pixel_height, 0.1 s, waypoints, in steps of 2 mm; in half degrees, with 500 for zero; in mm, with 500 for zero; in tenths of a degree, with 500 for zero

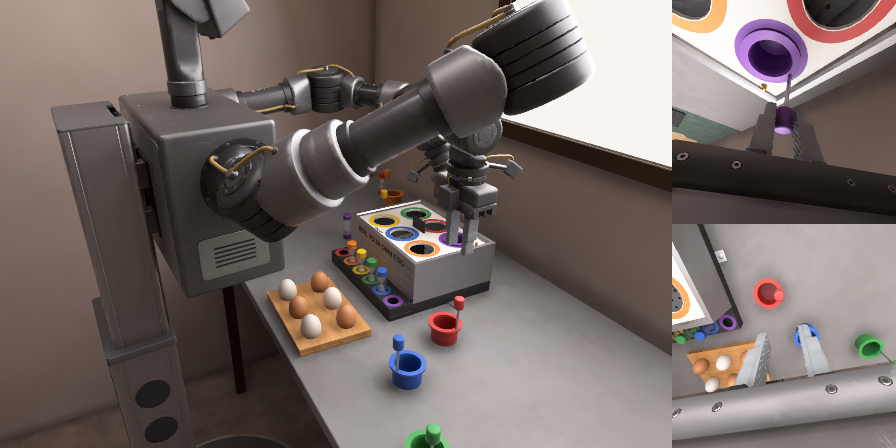R 215 414 781, 0 100 1, 43 0 -90, 33. L 303 473 1041, 44 85 -30, 56 0 83, 19. Base. Camera 1459, -1 43 90, 100 2 0

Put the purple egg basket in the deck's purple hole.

R458242523499500500500 L468212493500500500495 B500500500
